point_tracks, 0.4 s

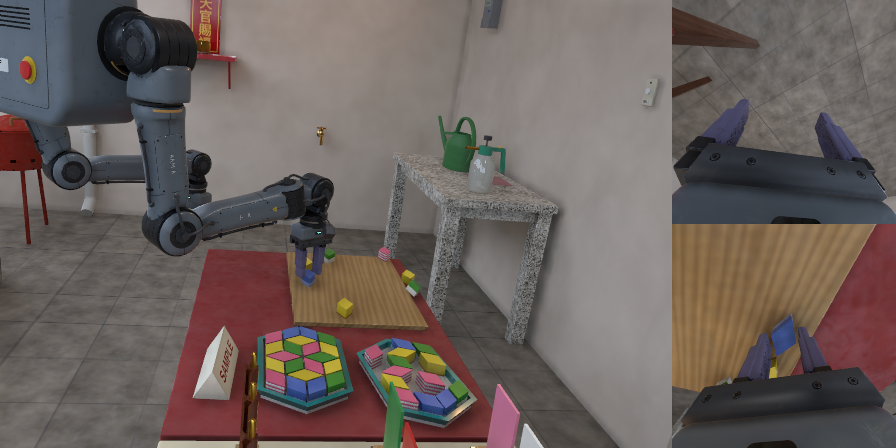R -68 115 1409, -9 94 31, -79 12 -61, 40. L -433 18 1729, -11 95 30, -82 -25 51, 94. Base. Camera 1340, 11 -95 -30
0: (311.5, 223.7, 1.371)
1: (317.3, 267.3, 1.427)
2: (297.7, 271.4, 1.391)
10: (194.3, 190.9, 1.693)
11: (180.2, 224.1, 1.757)
12: (206.3, 233.7, 1.700)
base: (0.000, 0.000, 0.000)

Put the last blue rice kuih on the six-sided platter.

0: (311.5, 223.7, 1.371)
1: (316.3, 267.4, 1.425)
2: (298.7, 271.2, 1.393)
